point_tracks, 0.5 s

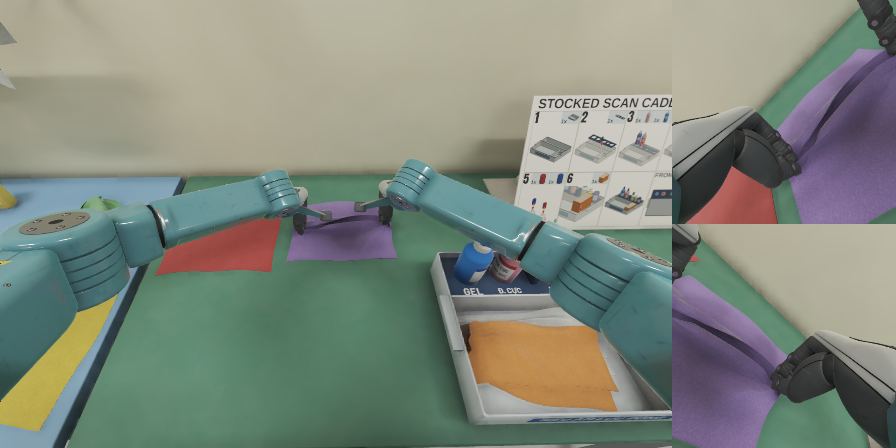R 115 -13 730, 0 66 75, 2 -75 66, 0, tips 15 41 123, 22 49 125, 4 52 123. L -84 0 743, 1 66 75, -2 75 -66, 0, tips 16 -28 124, 20 -41 122, 6 -42 123. Base. Head 0 49. Camera 577, 0 -66 -75
0: (390.6, 178.2, 0.640)
1: (384.3, 220.6, 0.723)
2: (383.6, 214.3, 0.737)
3: (0.015, 0.041, 0.123)
4: (0.022, 0.049, 0.125)
5: (0.004, 0.052, 0.123)
10: (294.8, 185.6, 0.652)
11: (299.5, 226.3, 0.736)
12: (300.3, 220.0, 0.749)
13: (0.016, -0.028, 0.124)
14: (0.020, -0.041, 0.122)
15: (0.006, -0.042, 0.123)
base: (0.000, 0.000, 0.000)
head: (-0.001, 0.851)

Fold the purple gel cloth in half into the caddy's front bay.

0: (392.7, 172.5, 0.621)
1: (386.0, 216.7, 0.704)
2: (385.1, 210.3, 0.717)
3: (0.020, 0.070, 0.108)
4: (0.018, 0.027, 0.113)
5: (0.005, 0.045, 0.119)
10: (293.3, 174.9, 0.631)
11: (298.1, 218.0, 0.715)
12: (298.8, 211.7, 0.728)
13: (0.019, -0.059, 0.111)
14: (0.018, -0.026, 0.113)
15: (0.005, -0.036, 0.119)
head: (-0.003, 0.851)
